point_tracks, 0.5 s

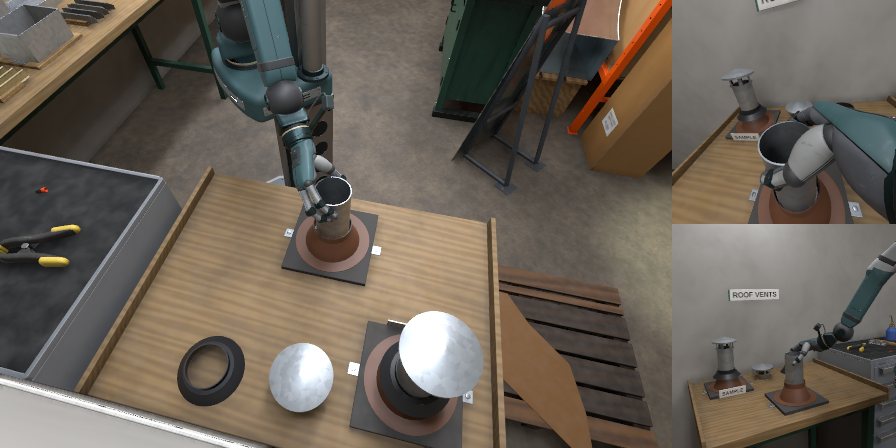R 5 -50 707, 70 61 37, -38 76 -53, 65, tips 15 8 124, 21 86 125, 4 90 125. Base. Camera 729, 1 -57 -82
0: (293.9, 159.7, 0.663)
1: (344.9, 184.6, 0.730)
2: (329.4, 214.4, 0.684)
3: (0.015, 0.008, 0.124)
4: (0.021, 0.086, 0.125)
5: (0.004, 0.090, 0.125)
base: (0.000, 0.000, 0.000)

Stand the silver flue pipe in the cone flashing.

0: (293.7, 160.1, 0.663)
1: (346.7, 181.0, 0.736)
2: (327.0, 219.1, 0.678)
3: (0.015, -0.008, 0.124)
4: (0.021, 0.103, 0.125)
5: (0.004, 0.105, 0.125)
